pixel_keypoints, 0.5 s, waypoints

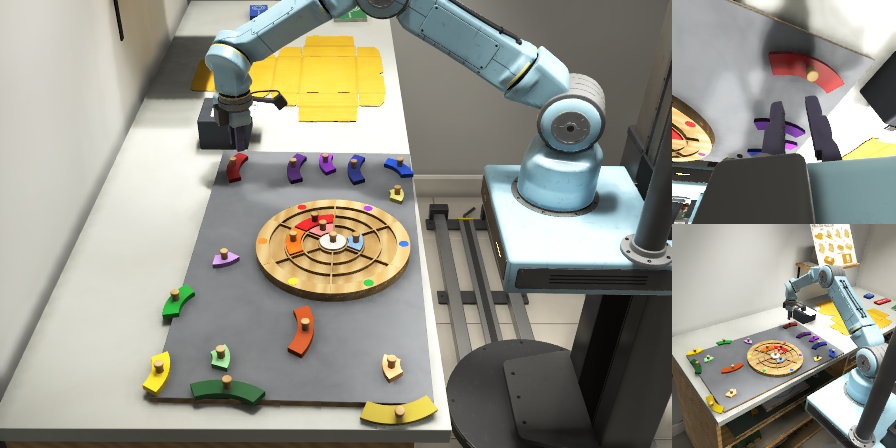R -201 -166 1541, 0 81 59, -48 -51 71, 21. Base. Camera 859, 0 -81 -58

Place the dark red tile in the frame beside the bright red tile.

R392308518401391518393378517
